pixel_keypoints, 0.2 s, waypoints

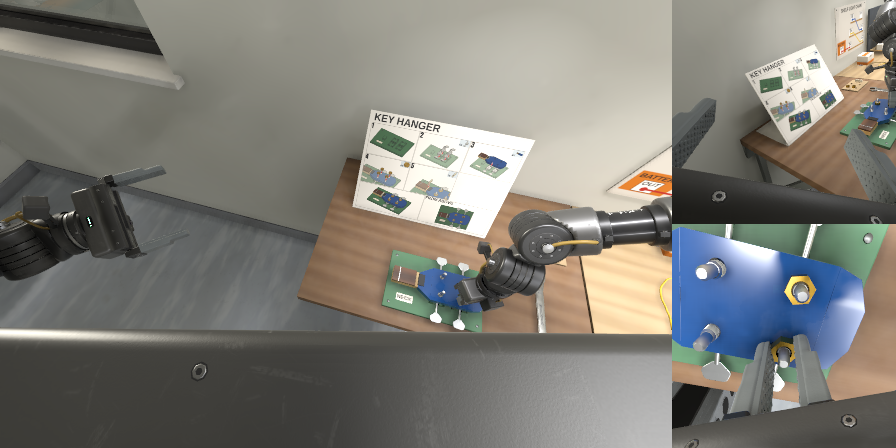R 332 192 681, 0 50 87, 99 -15 9, 18. L -292 -38 469, 89 -36 29, 40 91 -7, 110. Base. Camera 744, 0 -50 -87

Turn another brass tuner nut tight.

R652590497625609503633613493 L255504500
